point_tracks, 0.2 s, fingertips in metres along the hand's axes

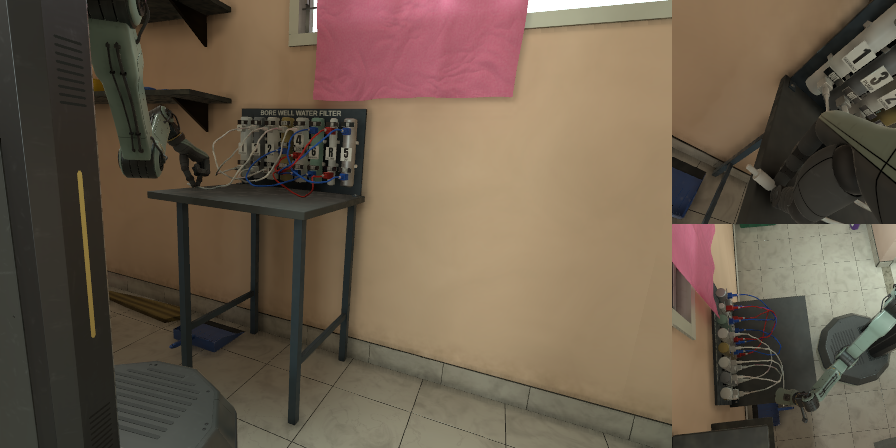R -546 -161 1397, 7 99 11, 60 -13 79, 0, tips 19 46 148, 22 65 149, 8 52 87, -14 49 78. Base. Camera 887, 5 -98 -20
0: (191.4, 150.5, 1.384)
1: (192.5, 181.8, 1.389)
2: (197.1, 181.6, 1.405)
3 thumb: (0.019, 0.046, 0.148)
4 index: (0.022, 0.065, 0.149)
5 middle: (0.008, 0.052, 0.087)
6 ring: (-0.014, 0.049, 0.078)
base: (0.000, 0.000, 0.000)

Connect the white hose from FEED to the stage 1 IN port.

0: (194.6, 151.2, 1.373)
1: (191.1, 182.2, 1.395)
2: (195.8, 182.0, 1.411)
3 thumb: (0.020, 0.049, 0.147)
4 index: (0.023, 0.062, 0.148)
5 middle: (0.008, 0.053, 0.086)
6 ring: (-0.013, 0.049, 0.076)
